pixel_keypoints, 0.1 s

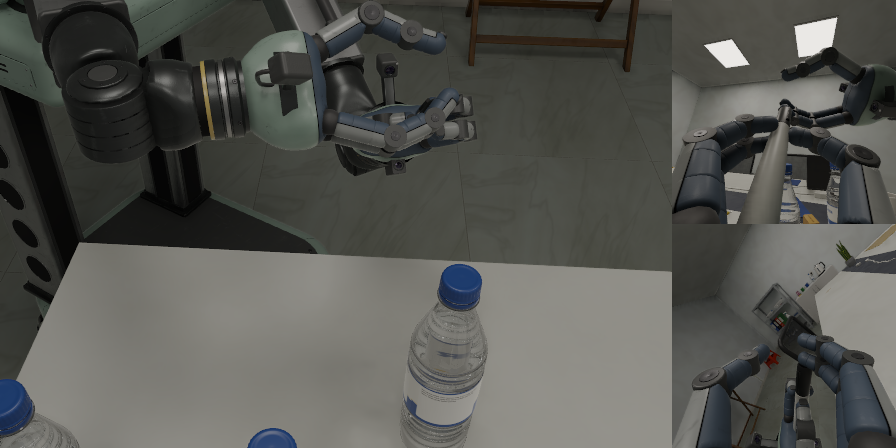R 75 -117 568, 98 -14 13, 15 99 -7, 30, tips 0 -24 146, 12 23 147, -12 23 147. L 76 -92 633, 17 1 -99, -98 12 -16, 9, tips 0 12 129, 12 -14 130, -12 -15 131. Camera 624, 1 -74 -68

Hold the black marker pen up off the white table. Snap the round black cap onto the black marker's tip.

R443305510588232510597325511t500500500i500501500m500499500 L553364496576343497598340495t500493496i500507497m500507497
